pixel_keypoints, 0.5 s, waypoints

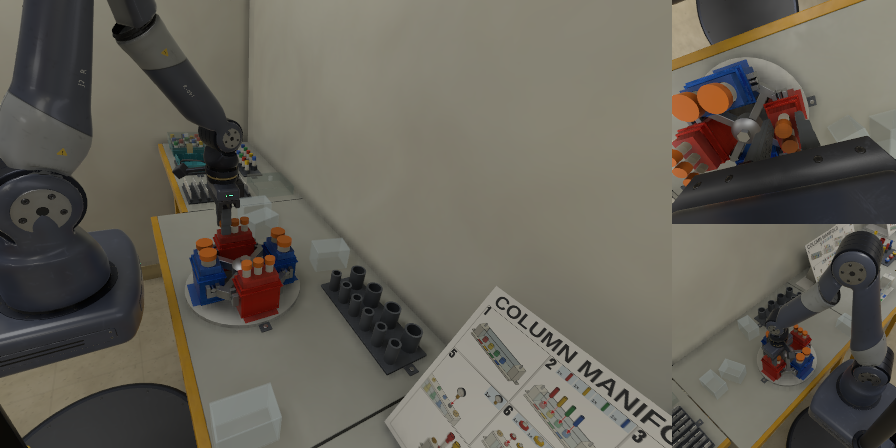R -271 3 787, -14 86 50, -50 -49 71, 33. Base. Camera 1363, 15 -85 -50

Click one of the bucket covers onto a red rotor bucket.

R392400499397479500390464499 B500500500
